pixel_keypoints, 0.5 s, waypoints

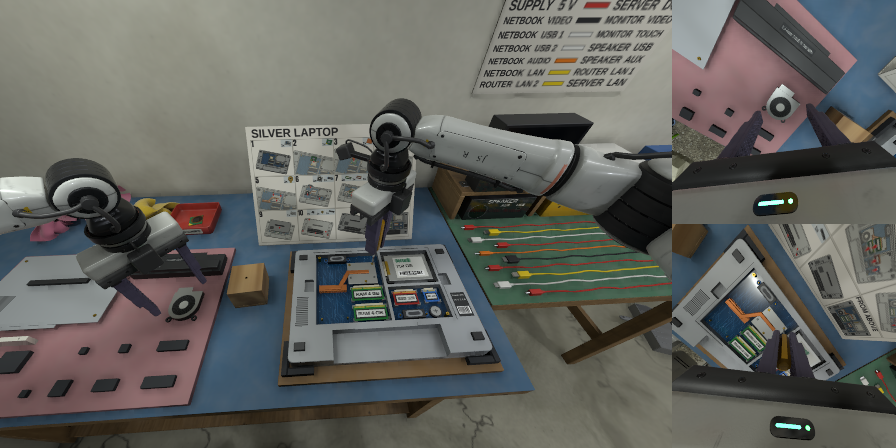R 85 44 531, 0 71 70, 69 -51 52, 17. L -319 137 493, 0 70 71, 66 -53 53, 82. Base. Head 0 45. Camera 1335, 0 -71 -71

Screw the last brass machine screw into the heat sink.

R545469509534531527543532490 L309546500366575500315627500 B500500500
